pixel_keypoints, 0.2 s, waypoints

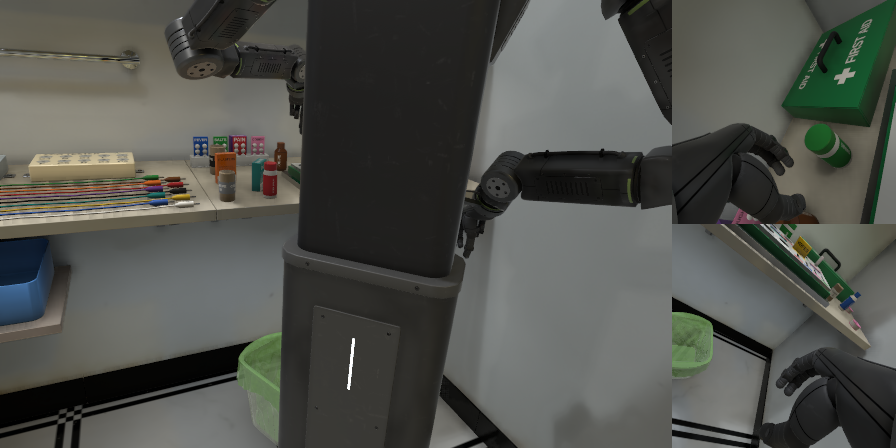R 260 48 898, -7 94 35, -9 -35 93, 38, tips 13 14 104, 20 65 105, 6 65 105, -8 34 55, -18 33 50. L -93 -269 1227, -12 92 38, -10 37 -92, 29, tips 13 -19 104, 20 -60 105, 5 -60 105, -8 -34 56, -18 -33 50. Base. Camera 1107, 7 -93 -35

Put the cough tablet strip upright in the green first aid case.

R635450500630543497619524503t500500500i500500500m500500500r500500500l500500500 L454289517450355518450352512t500500500i500500501m500501500r500500500l500500499 B500500500
